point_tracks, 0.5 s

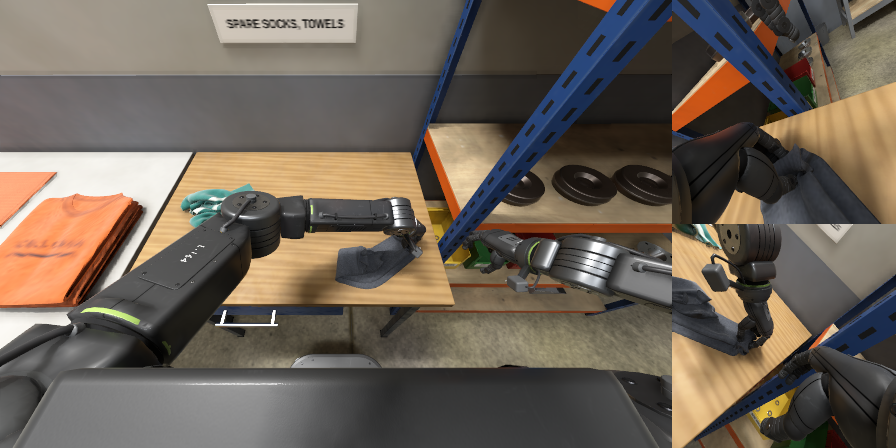R 330 78 526, -1 53 85, -26 -82 51, 50, tips 12 8 104, 20 71 105, 6 71 105, -9 34 56, -18 33 50. L 210 59 656, -6 60 80, -83 41 -37, 4, tips 13 -30 103, 20 -46 105, 5 -46 104, -8 -34 51, -18 -34 46. Base. Head 0 55. Camera 1405, 0 -57 -82
0: (509.6, 230.7, 0.424)
1: (484.3, 270.1, 0.508)
2: (467.0, 243.4, 0.544)
3: (0.012, 0.008, 0.104)
4: (0.020, 0.071, 0.105)
5: (0.006, 0.071, 0.105)
6: (-0.009, 0.034, 0.056)
7: (-0.018, 0.033, 0.050)
10: (421.5, 217.9, 0.560)
11: (403.6, 245.1, 0.651)
12: (409.5, 241.4, 0.660)
13: (0.013, -0.030, 0.103)
14: (0.020, -0.046, 0.105)
15: (0.005, -0.046, 0.104)
16: (-0.008, -0.034, 0.051)
17: (-0.018, -0.034, 0.046)
base: (0.000, 0.000, 0.000)
head: (0.000, 0.960)

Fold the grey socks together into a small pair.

0: (509.4, 230.6, 0.424)
1: (484.2, 270.1, 0.508)
2: (466.8, 243.2, 0.544)
5: (0.005, 0.071, 0.105)
10: (418.8, 220.0, 0.561)
11: (401.8, 246.6, 0.653)
12: (406.7, 243.5, 0.660)
13: (0.013, -0.031, 0.103)
14: (0.019, -0.043, 0.104)
15: (0.005, -0.044, 0.105)
16: (-0.009, -0.035, 0.048)
17: (-0.018, -0.035, 0.044)
head: (-0.003, 0.959)
